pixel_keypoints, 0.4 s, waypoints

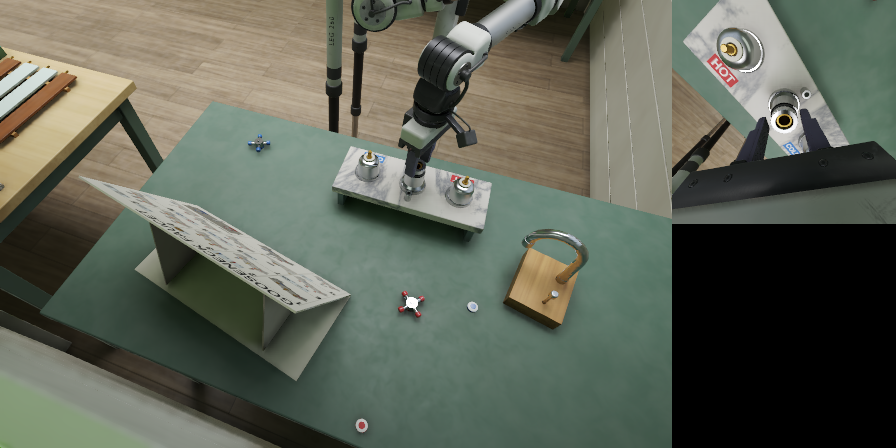R 168 -124 763, 0 55 84, -67 62 -41, 44. Base. Camera 719, 0 -54 -84

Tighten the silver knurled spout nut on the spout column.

R592339500580401492580414509 B500500500
